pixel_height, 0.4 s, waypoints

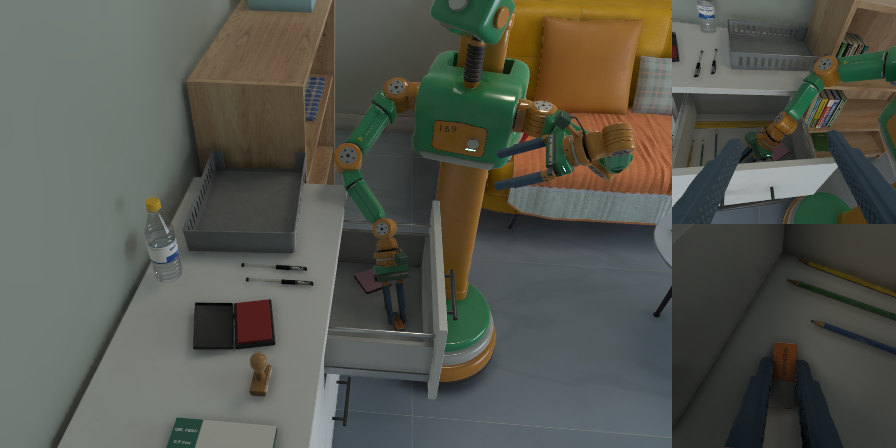R 155 1121 1036, 14 77 -63, -97 -2 -23, 20. L 350 690 1060, -80 50 33, 21 -27 94, 80. Camera 1136, 0 62 78, 100 0 0

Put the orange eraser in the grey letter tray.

R385278135500551499480 L501168446500500500500
